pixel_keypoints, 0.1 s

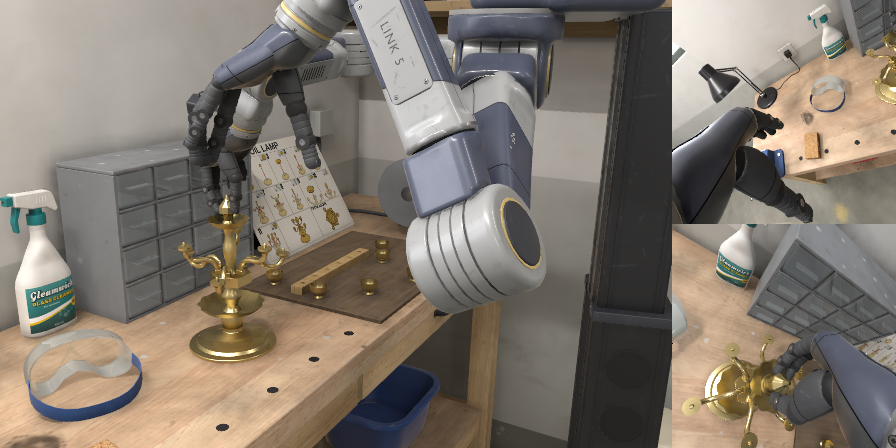R -185 -30 1117, 12 98 16, -69 -3 73, 19, tips 14 29 124, 25 63 125, 7 64 124, -11 43 56, -22 42 51. L -82 -74 701, 0 96 28, 96 8 -27, 96, tips 15 12 123, 21 -106 124, 4 -106 125, -13 -107 122, -28 -104 102. Base. Camera 536, 0 -96 -28

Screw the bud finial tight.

R382366502394472503388472496t510535484i496482493m499484493r500500500l500500500 L419222500474400500374392500 B500500500
